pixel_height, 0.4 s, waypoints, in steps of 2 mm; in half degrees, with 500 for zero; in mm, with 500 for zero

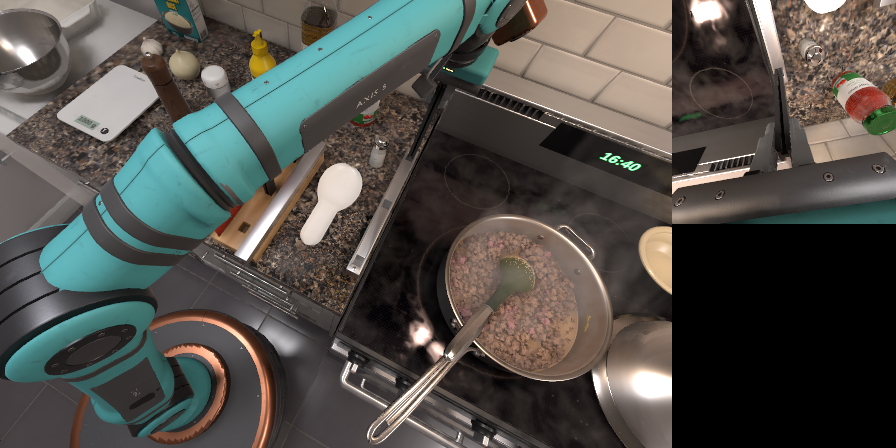R 207 393 448, 13 95 26, -89 0 45, 15. Camera 1512, 5 90 43, 100 -5 0

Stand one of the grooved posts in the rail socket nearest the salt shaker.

R435098557500500500485
